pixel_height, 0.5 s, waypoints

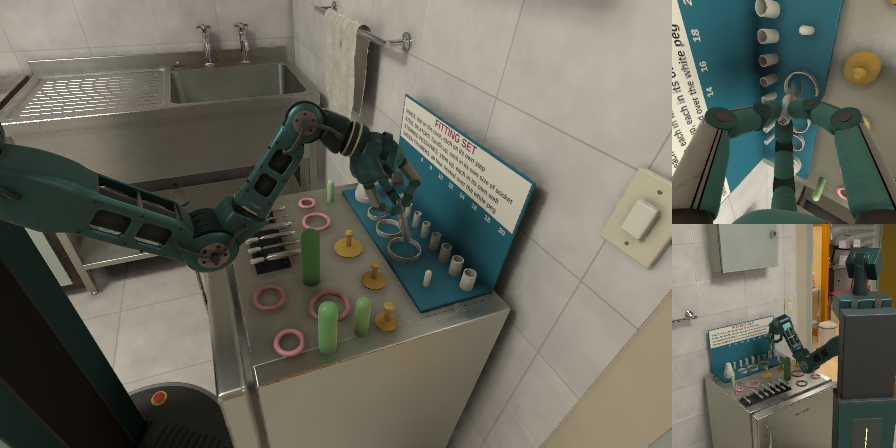R 130 404 595, 50 86 11, -86 47 19, 8, tips 0 -12 152, 11 7 152, -10 6 152. Base. Camera 588, 1 61 79, 100 -2 0

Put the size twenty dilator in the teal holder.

R478231173504515515492t500503498i490498496m509499496 B500500500
